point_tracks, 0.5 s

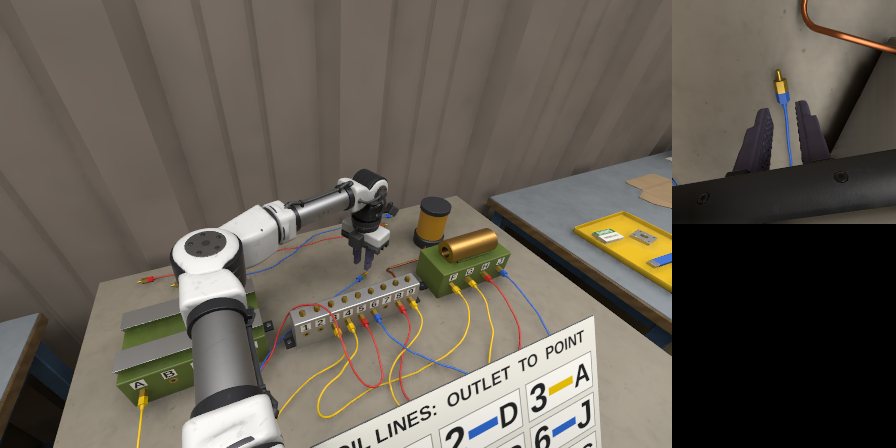R 69 98 791, -1 80 61, 75 40 -52, 23. Base. Camera 629, 0 -79 -61
0: (364.7, 224.3, 0.718)
1: (355.1, 257.1, 0.802)
2: (368.2, 264.8, 0.780)
base: (0.000, 0.000, 0.000)

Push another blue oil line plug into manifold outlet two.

0: (362.6, 237.9, 0.744)
1: (354.4, 267.5, 0.830)
2: (366.5, 275.8, 0.806)
